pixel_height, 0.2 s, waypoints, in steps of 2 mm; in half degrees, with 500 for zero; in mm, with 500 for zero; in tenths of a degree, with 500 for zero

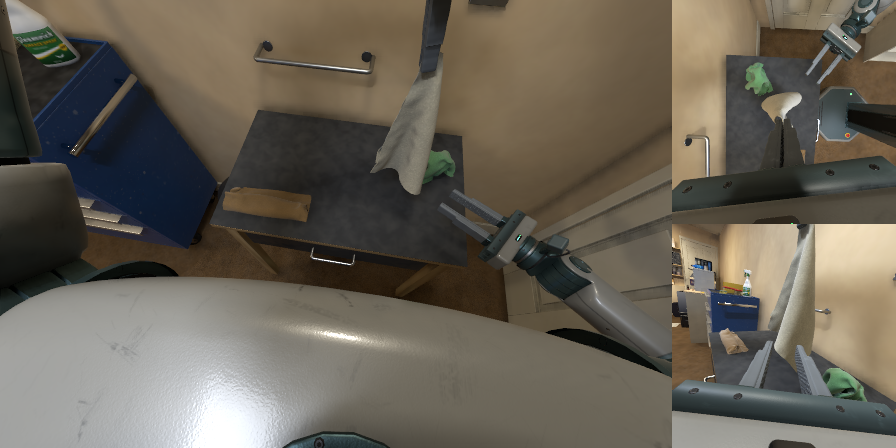R 269 512 289, -71 7 70, 70 -1 72, 40. L 151 258 411, 16 99 -1, 2 -1 -100, 2. Base. Camera 1471, 0 91 41, 100 0 0

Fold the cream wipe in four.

L427060606500500500498 B500500500
